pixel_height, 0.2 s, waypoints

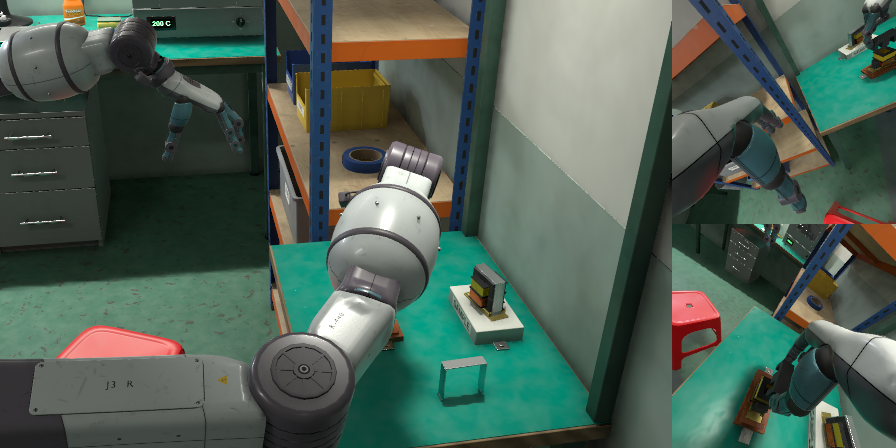R 87 712 1198, 2 100 1, -14 -1 99, 39, tips 21 17 153, 22 98 155, 9 56 78. L -261 637 1504, 0 100 1, -94 0 -34, 119, tips 22 14 152, 30 -130 154, 6 -130 154. Camera 841, 1 47 88, 100 -2 0

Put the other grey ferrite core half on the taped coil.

R378269115499495501484t501512499i501488499m500499500 L202149205499499500500
